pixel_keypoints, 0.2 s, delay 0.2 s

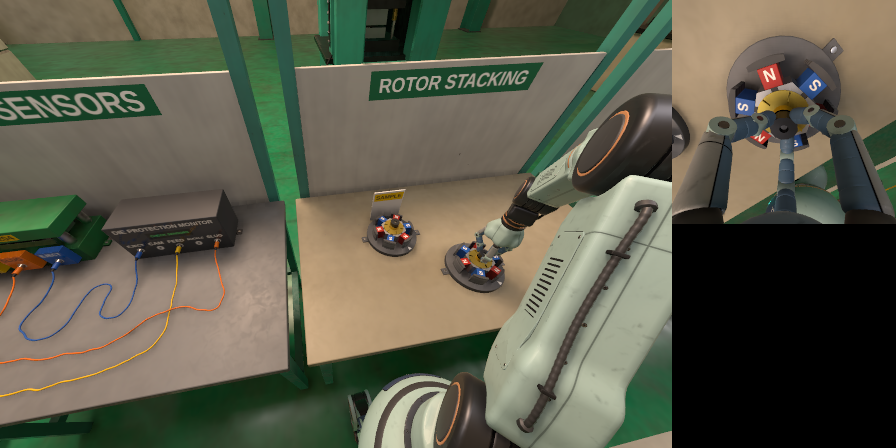R 483 96 726, 0 65 76, 38 70 -61, 23, tips 0 -19 145, 18 6 145, -15 14 146. Base. Camera 700, 0 -65 -76

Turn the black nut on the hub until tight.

R668508498642533503652553493t500531480i457489467m535469465 B500500500
